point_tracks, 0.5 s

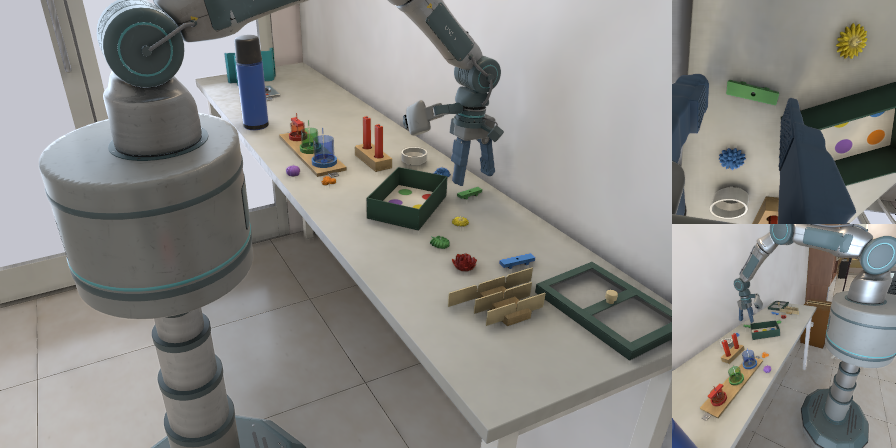R 291 -107 1397, -5 88 46, -88 18 -44, 73. Base. Camera 685, -4 -86 -51
0: (467.1, 128.5, 1.341)
1: (474.6, 174.7, 1.417)
2: (443.4, 180.5, 1.376)
base: (0.000, 0.000, 0.000)

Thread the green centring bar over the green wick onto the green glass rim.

0: (466.4, 145.1, 1.360)
1: (473.8, 189.8, 1.436)
2: (443.0, 195.9, 1.395)
